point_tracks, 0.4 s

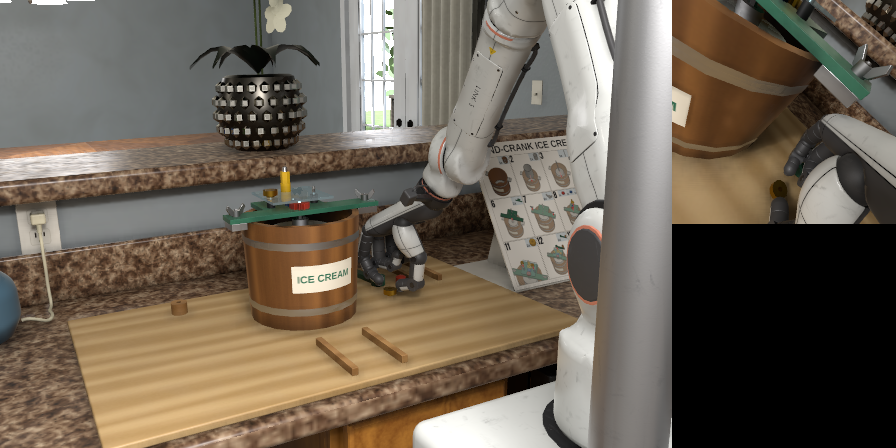R 101 119 1221, 2 97 24, -69 -16 71, 19, tips 24 38 154, 24 94 156, 9 62 105, -14 57 94, -30 55 84. Base. Camera 430, -3 -97 -24
0: (389.4, 224.7, 1.192)
1: (397.7, 290.0, 1.207)
2: (382.0, 285.3, 1.234)
3: (0.024, 0.038, 0.154)
4: (0.024, 0.094, 0.156)
5: (0.009, 0.062, 0.105)
6: (-0.014, 0.057, 0.094)
7: (-0.030, 0.055, 0.084)
base: (0.000, 0.000, 0.000)

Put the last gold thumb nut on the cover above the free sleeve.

0: (389.7, 230.6, 1.194)
1: (397.8, 295.7, 1.210)
2: (382.4, 290.9, 1.237)
3: (0.024, 0.039, 0.154)
7: (-0.030, 0.056, 0.084)
